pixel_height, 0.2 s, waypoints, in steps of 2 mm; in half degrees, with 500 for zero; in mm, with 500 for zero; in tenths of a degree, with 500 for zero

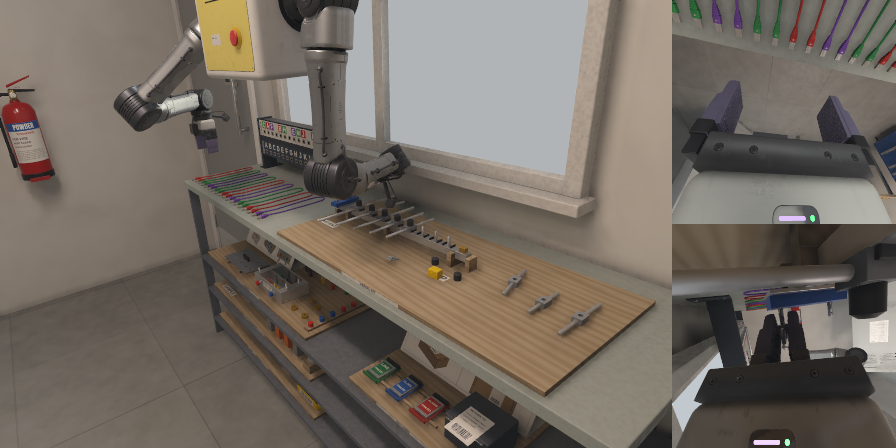R 28 443 1347, -70 59 41, -50 0 -86, 13. L -501 346 1653, 0 100 0, 61 0 -79, 94. Base. Camera 1337, -2 38 92, 100 6 0

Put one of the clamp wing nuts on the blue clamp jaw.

R353189446500500500487 B500500500
